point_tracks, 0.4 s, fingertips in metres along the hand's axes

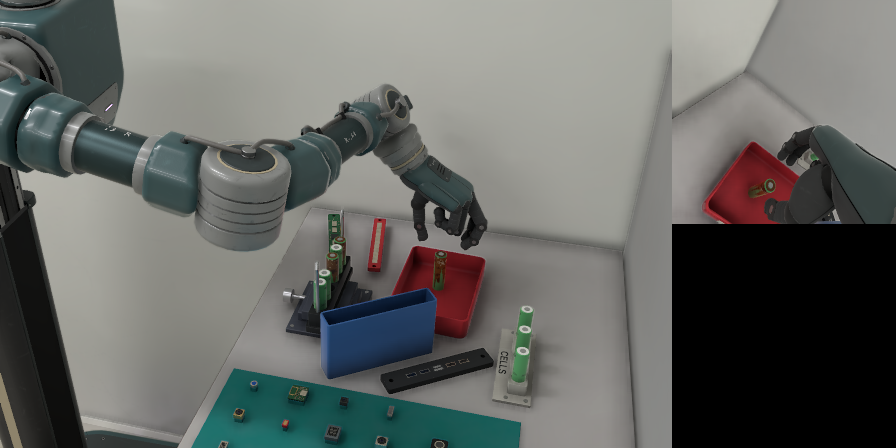R 165 18 1217, 1 84 54, 97 12 -22, 49, tips 15 15 124, 24 78 125, 7 79 125, -10 41 62, -22 40 57. Base. Camera 1568, 0 -84 -54
0: (448.7, 164.7, 1.153)
1: (421.0, 231.7, 1.225)
2: (466.5, 237.4, 1.210)
3 thumb: (0.015, 0.015, 0.124)
4 index: (0.024, 0.078, 0.125)
5 middle: (0.007, 0.079, 0.125)
6 ring: (-0.010, 0.041, 0.062)
7 little: (-0.022, 0.040, 0.057)
base: (0.000, 0.000, 0.000)

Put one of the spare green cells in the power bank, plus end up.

0: (492.7, 184.3, 1.093)
1: (459.8, 253.4, 1.165)
2: (510.1, 260.0, 1.149)
3 thumb: (0.015, 0.013, 0.124)
4 index: (0.024, 0.080, 0.125)
5 middle: (0.006, 0.081, 0.125)
6 ring: (-0.010, 0.040, 0.065)
7 little: (-0.022, 0.040, 0.059)
